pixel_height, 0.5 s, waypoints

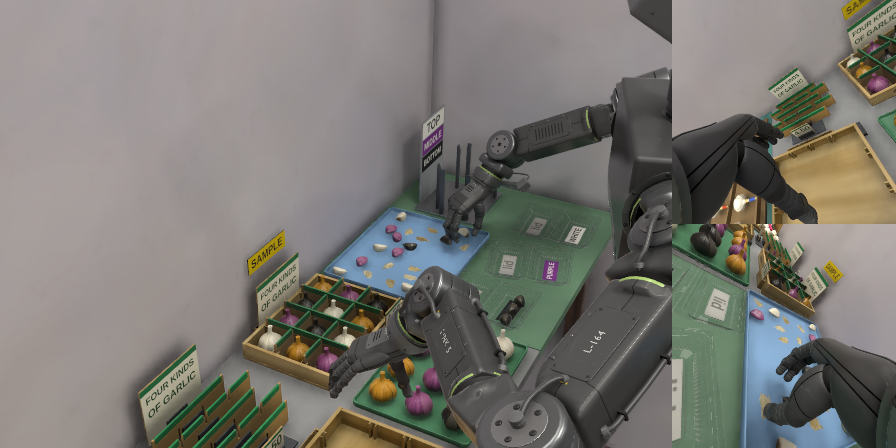R 251 986 1584, -3 100 -2, -90 -3 -42, 36, tips 12 15 105, 20 64 106, 6 64 106, -9 34 55, -18 32 50. L 30 834 934, 0 100 0, 98 0 -22, 81, tips 13 10 103, 18 -89 104, 3 -90 105, -11 -90 102, -24 -88 86. Base. Camera 1033, -1 52 86, 100 3 0

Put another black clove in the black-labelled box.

R450222047500483501501t500500500i500500500m500500500r500500500l500500500 L372386198 B500500500
